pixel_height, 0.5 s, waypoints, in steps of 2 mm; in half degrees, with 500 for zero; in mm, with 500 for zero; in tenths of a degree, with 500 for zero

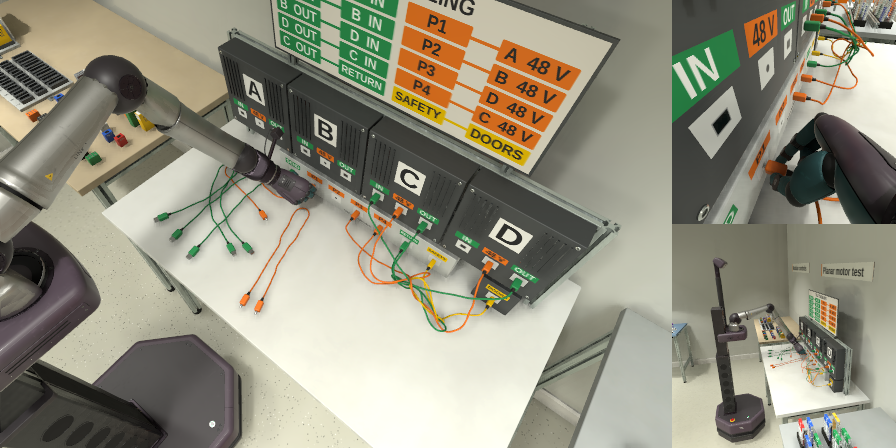R -48 910 741, 35 82 45, 79 0 -62, 4, tips 15 31 124, 16 54 126, 6 45 63, -10 42 56, -22 41 51. Base. Camera 1760, 2 83 56, 100 -3 0

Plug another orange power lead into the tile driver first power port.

R311185426500500500496t504529488i506470484m500500500r500502499l500500500 B500500500
